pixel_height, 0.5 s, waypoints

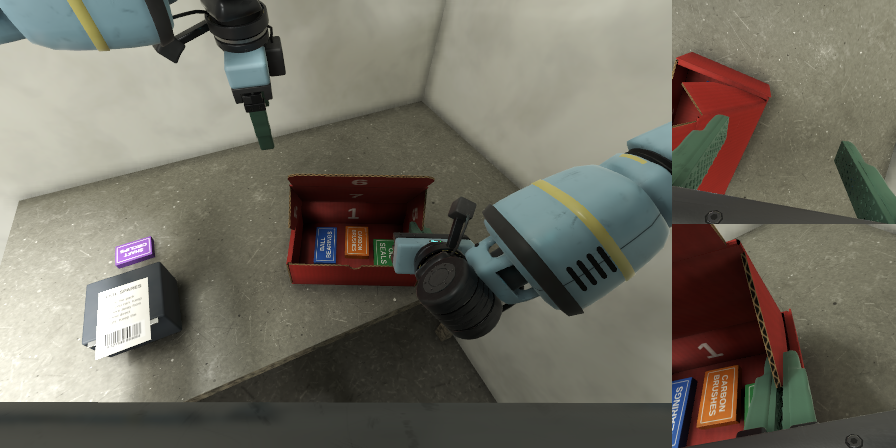R 145 434 328, 2 51 86, 100 1 -3, 2. L -112 272 419, 1 99 13, -19 -12 97, 87. Base. Head 0 52. Camera 547, 0 79 62, 100 0 0

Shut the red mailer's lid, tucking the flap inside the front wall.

R416228111499500500498 L330122271488522504523 B500500500 E500499
